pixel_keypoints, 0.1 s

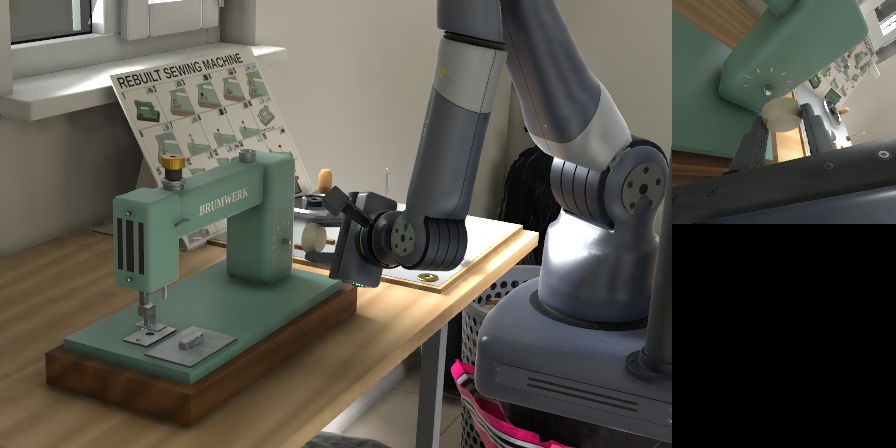R -21 20 1416, -57 1 82, 23 -96 17, 38. Base. Camera 558, 4 -95 -29

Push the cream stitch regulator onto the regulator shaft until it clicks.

R529537499469559499478506498 B500500500
